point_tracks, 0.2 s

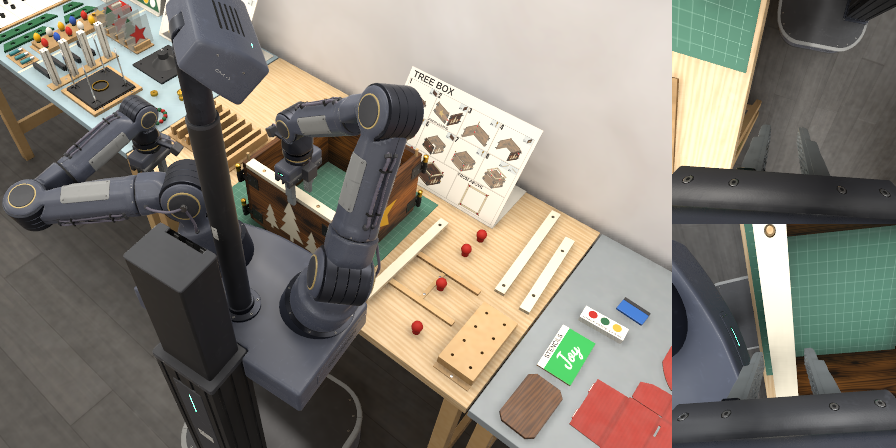R -87 -74 1467, -1 64 76, 65 -57 49, 46. L -462 -115 1594, -1 64 76, -49 67 -57, 30. Base. Camera 1313, 1 -64 -77
0: (297.2, 155.9, 1.375)
1: (289.5, 199.8, 1.450)
2: (308.2, 184.8, 1.483)
10: (148.0, 145.0, 1.502)
11: (152.2, 185.0, 1.580)
12: (164.6, 173.2, 1.608)
base: (0.000, 0.000, 0.000)

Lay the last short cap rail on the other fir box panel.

0: (296.9, 155.5, 1.374)
1: (289.3, 199.5, 1.449)
2: (308.1, 184.4, 1.482)
10: (148.0, 145.0, 1.502)
11: (152.2, 185.0, 1.580)
12: (164.6, 173.1, 1.608)
